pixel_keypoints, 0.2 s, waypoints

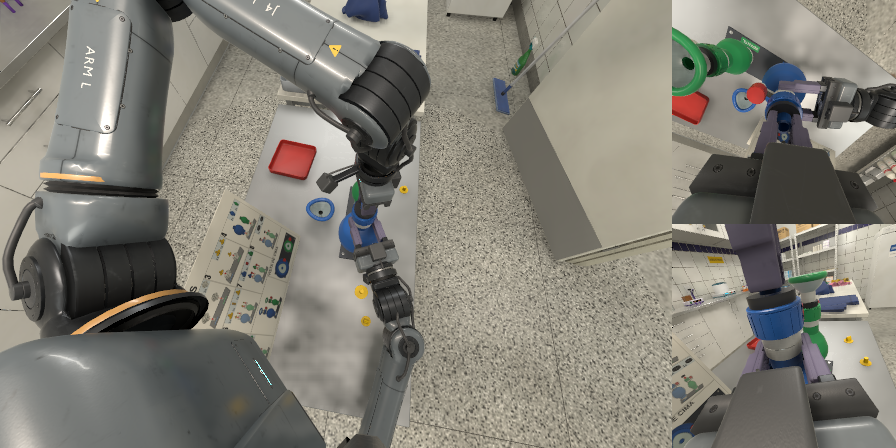R 67 -10 604, -27 -89 37, 96 -25 10, 47. L 66 -43 522, 0 39 92, 17 91 -38, 20. Base. Head 49 67. Camera 1506, 0 -39 -92

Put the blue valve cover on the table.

R541561500515497501536489499 L537418489530473498528461484 B500500500 E499500
